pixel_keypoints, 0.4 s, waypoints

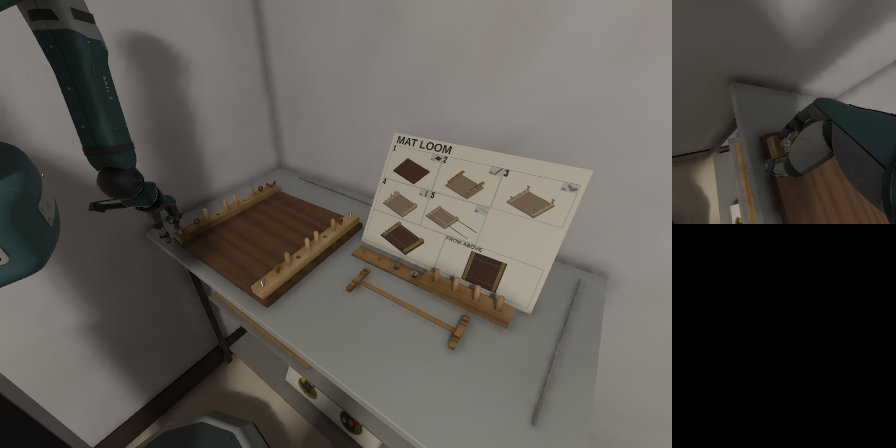R -442 20 822, 4 82 57, -4 -57 82, 27, tips 15 18 125, 16 76 125, 7 44 74. Base. Camera 526, -4 -82 -57

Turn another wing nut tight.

R321451502333518498341500506t500499500i499504500m500500500 B500500500
